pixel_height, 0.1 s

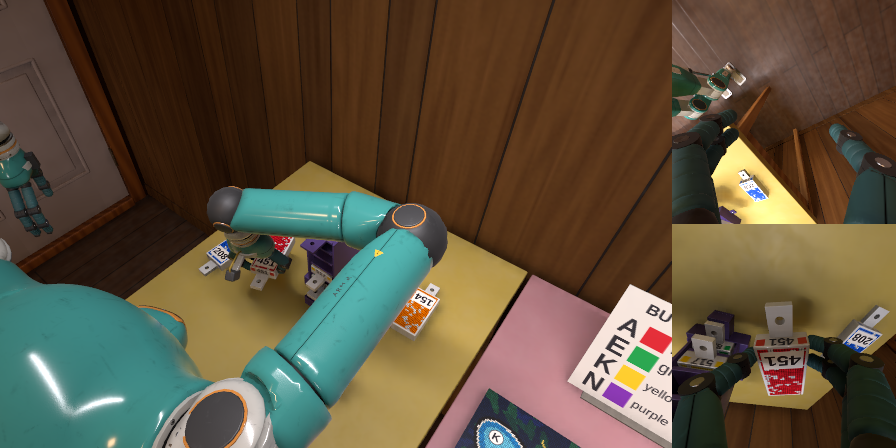R -147 734 592, 10 95 29, -95 0 31, 50, tips 0 -36 145, 12 31 146, -12 31 146. L -607 663 682, 5 100 1, -31 1 95, 102, tips 0 60 146, 12 -59 147, -12 -59 147. Base. Camera 832, 0 72 69, 100 0 0

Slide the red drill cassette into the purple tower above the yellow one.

R259272109501502500485t500529491i500477493m500477494 L043208170500500500501t500500500i500500500m500500500 B500500500
